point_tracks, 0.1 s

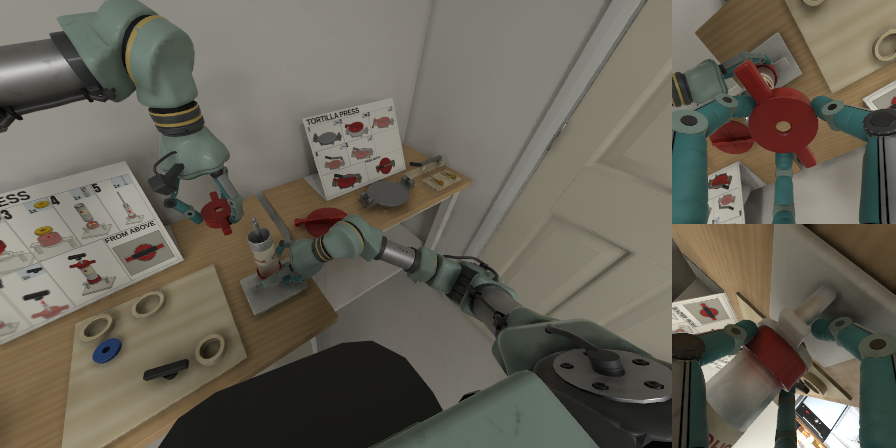R -155 123 626, -79 41 46, 25 90 -37, 61, tips 0 -35 146, 31 18 147, -37 26 148. L -213 -26 440, 0 72 69, -86 35 -37, 56, tips 0 35 146, 31 -18 146, -31 -18 146. Base. Camera 575, 0 -72 -69
0: (309.4, 254.4, 0.570)
1: (272.6, 255.8, 0.641)
2: (277.7, 286.3, 0.611)
3: (0.000, -0.035, 0.146)
4: (0.031, 0.018, 0.147)
5: (-0.037, 0.026, 0.148)
10: (190.5, 146.5, 0.358)
11: (195.4, 215.8, 0.426)
12: (238.6, 202.0, 0.454)
13: (0.000, 0.035, 0.146)
14: (0.031, -0.018, 0.146)
15: (-0.031, -0.018, 0.146)
base: (0.000, 0.000, 0.000)

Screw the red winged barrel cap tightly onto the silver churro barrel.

0: (310.3, 255.2, 0.571)
1: (274.0, 259.2, 0.639)
2: (278.2, 284.1, 0.614)
3: (0.000, -0.018, 0.140)
5: (-0.019, 0.011, 0.144)
10: (221.7, 135.9, 0.371)
11: (228.1, 206.2, 0.437)
12: (255.7, 190.6, 0.471)
13: (0.000, 0.021, 0.141)
14: (0.012, -0.007, 0.139)
15: (-0.012, -0.006, 0.139)
